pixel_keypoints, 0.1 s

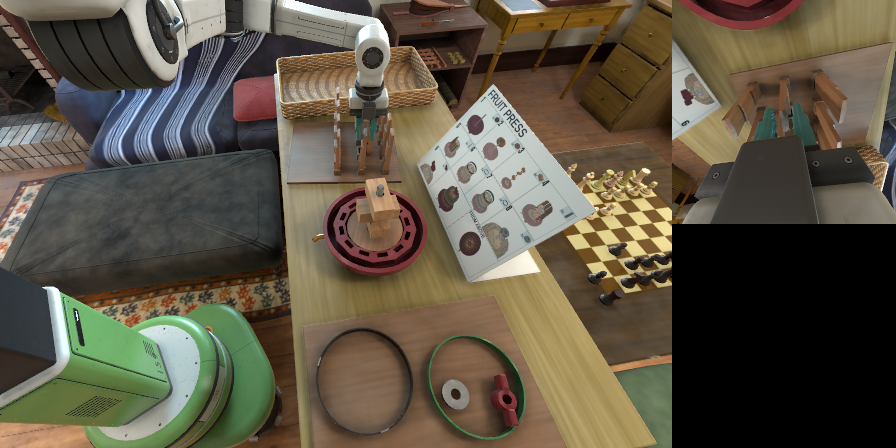R 82 -253 845, 1 57 82, -100 1 0, 26. Base. Camera 705, -1 -57 -82

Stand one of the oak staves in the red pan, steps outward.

R530308507531367507524366507 B500500500
